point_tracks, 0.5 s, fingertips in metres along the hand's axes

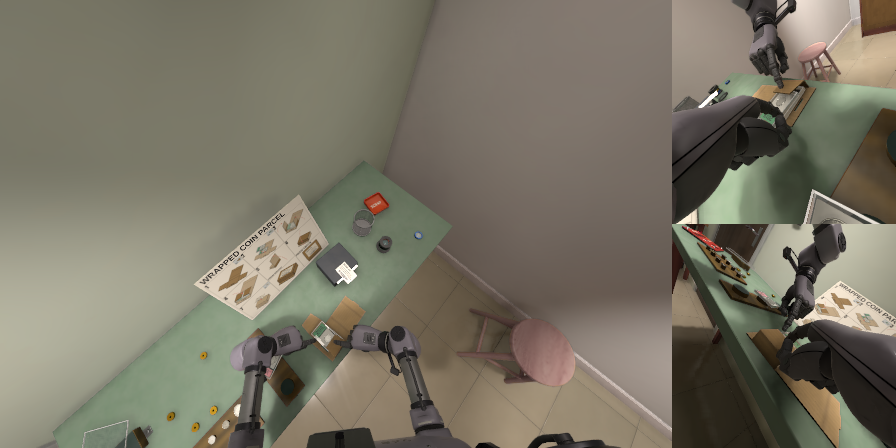R 59 438 854, -34 34 88, -93 -25 -26, 0, tips 33 78 94, 26 110 121, 5 40 64, -11 38 58, -27 36 55. L -146 445 843, 6 44 90, -94 33 -10, 0, tips 33 -78 94, 27 -114 120, 5 -41 64, -11 -37 59, -27 -36 55. Base. Camera 1834, 0 -41 -91
0: (365.3, 343.4, 0.748)
1: (353.2, 339.7, 0.856)
2: (348.4, 339.1, 0.851)
3 thumb: (0.033, 0.078, 0.094)
4 index: (0.026, 0.110, 0.121)
5 middle: (0.005, 0.040, 0.064)
6 ring: (-0.011, 0.038, 0.058)
7 little: (-0.027, 0.036, 0.055)
10: (287.7, 344.1, 0.736)
11: (293.1, 343.8, 0.842)
12: (298.2, 341.8, 0.844)
13 thumb: (0.033, -0.078, 0.094)
14 index: (0.027, -0.114, 0.120)
15 middle: (0.005, -0.041, 0.064)
16 ring: (-0.011, -0.037, 0.059)
17 little: (-0.027, -0.036, 0.055)
base: (0.000, 0.000, 0.000)

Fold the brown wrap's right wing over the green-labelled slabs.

0: (365.3, 343.4, 0.748)
1: (353.3, 339.7, 0.856)
2: (348.4, 339.1, 0.851)
3 thumb: (0.033, 0.078, 0.095)
4 index: (0.027, 0.110, 0.122)
10: (292.7, 329.8, 0.766)
11: (297.8, 330.8, 0.873)
12: (302.8, 329.2, 0.874)
14 index: (0.026, -0.101, 0.124)
16 ring: (-0.011, -0.038, 0.059)
17 little: (-0.026, -0.035, 0.055)
